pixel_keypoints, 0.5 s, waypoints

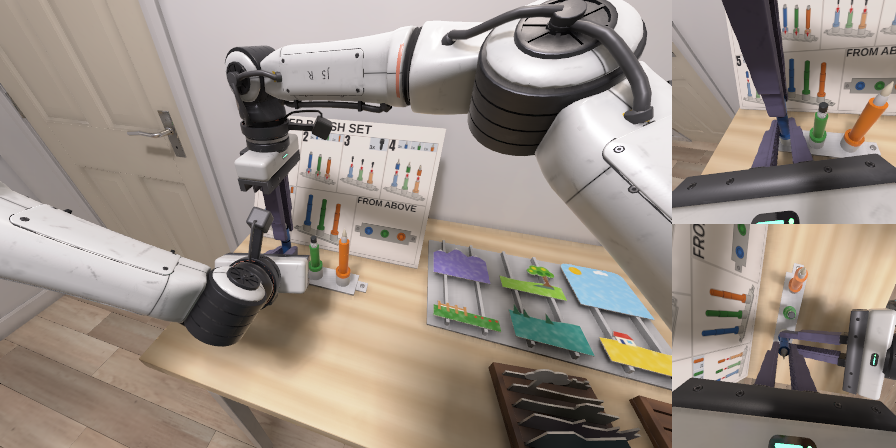R -102 10 479, 0 79 61, -23 60 -77, 19. L -101 59 508, 4 -9 100, 100 3 -4, 18. Base. Head -12 38. Camera 1271, 0 -79 -62

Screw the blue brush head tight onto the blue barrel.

R437423503444497511451520493 L432564500457542500442541500
